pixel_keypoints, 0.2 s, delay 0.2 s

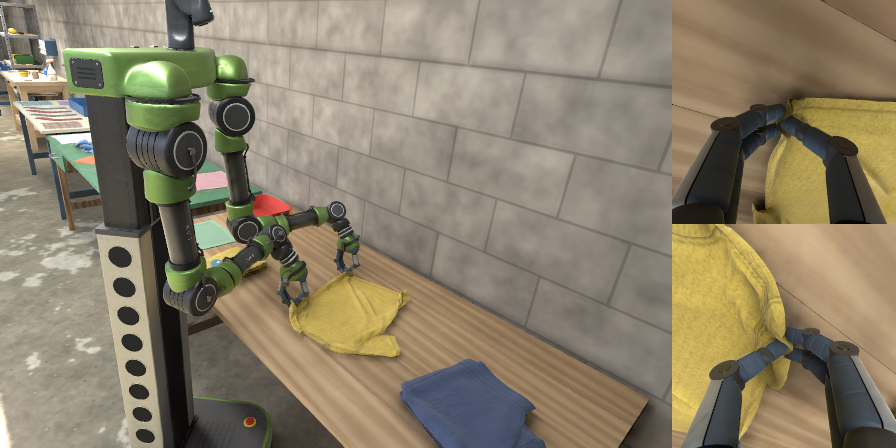R -142 257 1432, -5 92 38, -99 -10 12, 0, tips 0 -5 141, 12 8 144, -12 7 144. L 40 181 1669, -5 92 38, 83 25 -49, 0, tips 0 5 141, 12 -6 144, -12 -7 144. Base. Camera 850, 7 -92 -39

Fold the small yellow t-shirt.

R466560479467609482461607482t500517490i500484492m500485493 L518522487516565489512563489t500482490i500516492m500516492 B500500500
